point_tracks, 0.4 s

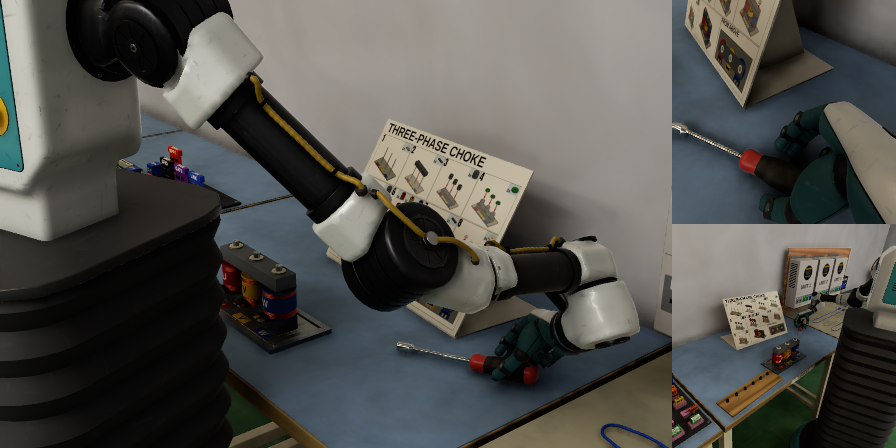R 241 199 1276, -58 67 47, 33 -33 88, 45, tips 15 17 124, 24 77 125, 7 76 126, -10 40 66, -21 39 59. Base. Camera 663, -1 -94 -35
0: (560.3, 309.2, 1.220)
1: (498.7, 372.2, 1.248)
2: (505.9, 351.0, 1.305)
3: (0.015, 0.017, 0.124)
4: (0.024, 0.077, 0.125)
5: (0.007, 0.076, 0.126)
6: (-0.010, 0.040, 0.066)
7: (-0.021, 0.039, 0.059)
base: (0.000, 0.000, 0.000)

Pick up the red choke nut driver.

0: (559.4, 311.8, 1.222)
1: (498.0, 374.8, 1.249)
2: (505.3, 353.4, 1.306)
3: (0.015, 0.018, 0.124)
5: (0.007, 0.076, 0.125)
